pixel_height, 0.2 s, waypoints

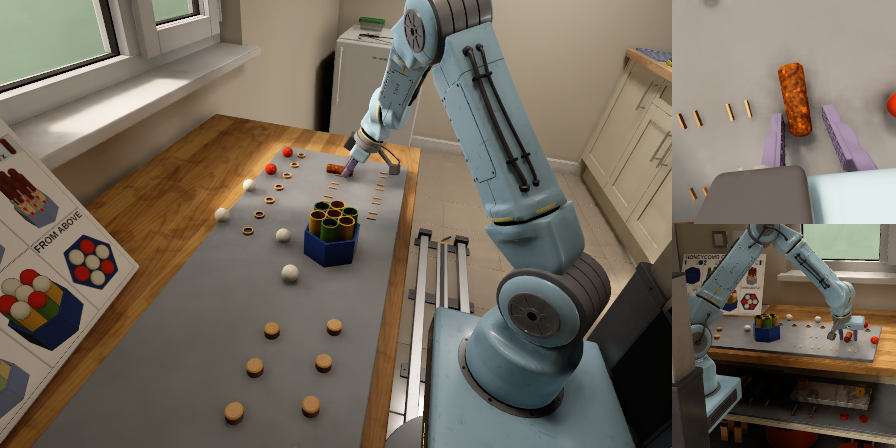R 65 464 866, -41 91 10, 22 -1 97, 39. Base. Camera 495, 5 59 81, 100 -8 0

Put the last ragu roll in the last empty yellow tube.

R346172028 B500500500
